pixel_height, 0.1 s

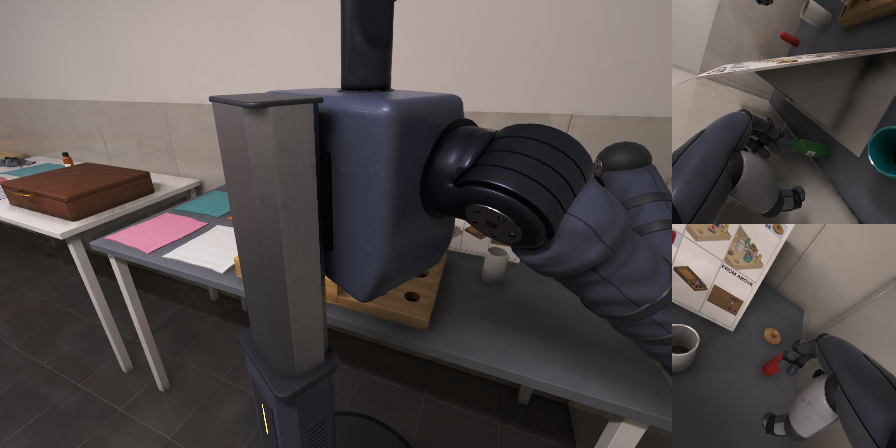R 533 346 631, 0 100 0, 57 0 82, 54, tips 15 12 124, 24 82 126, 7 81 126, -10 41 66, -22 39 60. L 226 390 1191, 43 88 17, -68 19 71, 50, tips 15 -14 124, 21 -79 125, 4 -79 125, -13 -80 122, -27 -82 109. Base. Camera 534, -1 43 90, 100 2 0

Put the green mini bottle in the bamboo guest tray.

R576237188500500500501t500500500i500500500m500500500r500500500l500500500 L401182138500500500501t500500500i500500500m499500500 B500500500
